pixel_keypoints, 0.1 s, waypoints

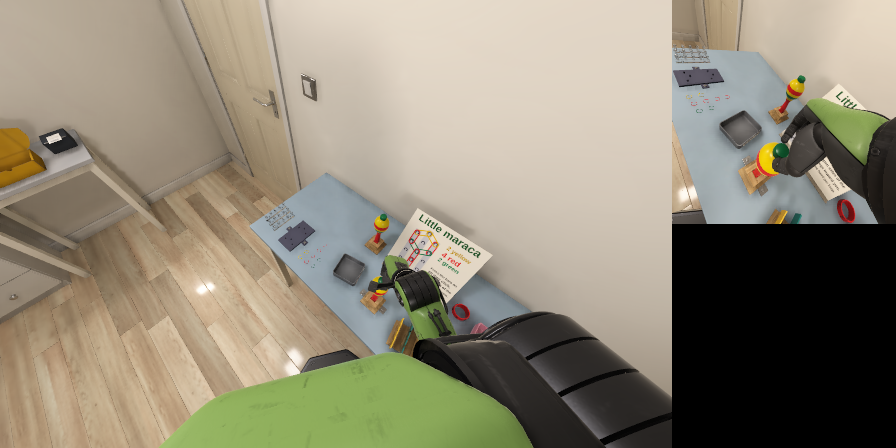R 140 167 670, -14 60 79, 19 -77 61, 17, tips 14 25 124, 15 69 126, 7 45 64, -10 42 57. Base. Head -12 55. Camera 863, 0 -57 -82

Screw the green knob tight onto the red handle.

R546552505547588503544575496t500499500i500499500m500498507r500498505 B500500500 E496501
